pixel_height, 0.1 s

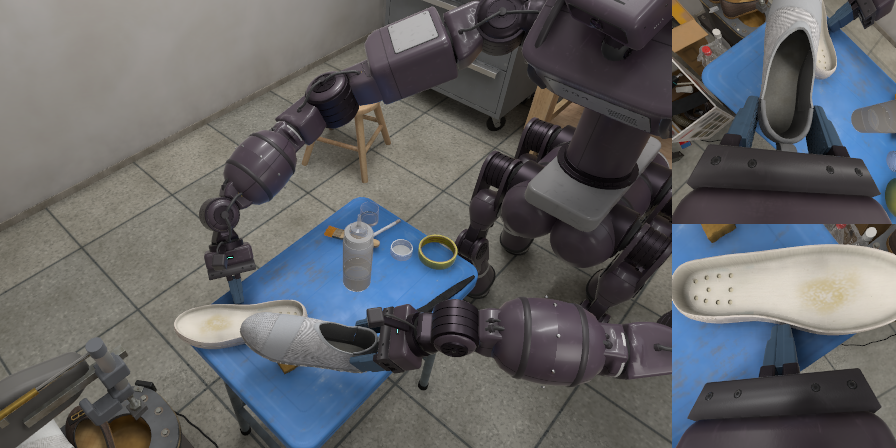R -208 870 614, 19 77 -61, -95 -1 -30, 0. L 45 781 448, -78 61 18, 17 -7 98, 59. Camera 894, 0 73 69, 100 0 0

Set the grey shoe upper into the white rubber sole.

R237295023500500500501 L358340114500481501490
